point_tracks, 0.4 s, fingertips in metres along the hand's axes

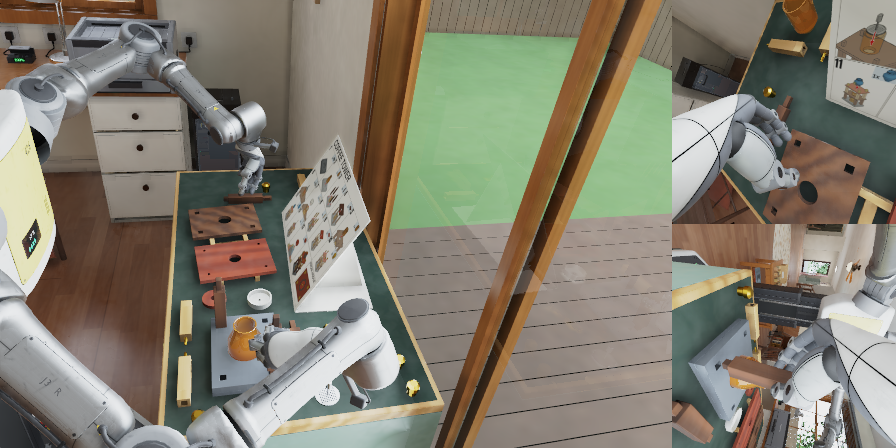R -113 219 950, -33 -6 94, -94 5 -33, 18, tips 16 34 134, 25 68 135, 8 67 135, -11 47 60. L -258 -98 1451, -33 91 25, -18 20 -96, 41, tips 14 -22 134, 25 -79 136, 7 -80 135, -11 -43 71. Base. Camera 866, 9 -82 -57
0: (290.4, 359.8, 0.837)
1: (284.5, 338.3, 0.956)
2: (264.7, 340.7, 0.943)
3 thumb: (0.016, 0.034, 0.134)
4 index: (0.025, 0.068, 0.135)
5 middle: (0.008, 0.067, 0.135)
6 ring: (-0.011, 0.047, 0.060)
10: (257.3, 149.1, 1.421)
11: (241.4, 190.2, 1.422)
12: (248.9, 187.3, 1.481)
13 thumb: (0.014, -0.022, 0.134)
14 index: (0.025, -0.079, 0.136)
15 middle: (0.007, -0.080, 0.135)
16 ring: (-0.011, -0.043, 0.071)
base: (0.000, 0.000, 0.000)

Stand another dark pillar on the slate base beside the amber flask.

0: (290.0, 363.4, 0.847)
1: (278.5, 338.9, 0.962)
2: (266.5, 341.5, 0.954)
3 thumb: (0.020, 0.069, 0.118)
4 index: (0.023, 0.050, 0.128)
5 middle: (0.006, 0.051, 0.127)
6 ring: (-0.011, 0.046, 0.060)
10: (257.1, 142.6, 1.497)
11: (247.1, 183.0, 1.513)
12: (246.9, 176.0, 1.568)
13 thumb: (0.014, -0.021, 0.134)
15 middle: (0.007, -0.079, 0.135)
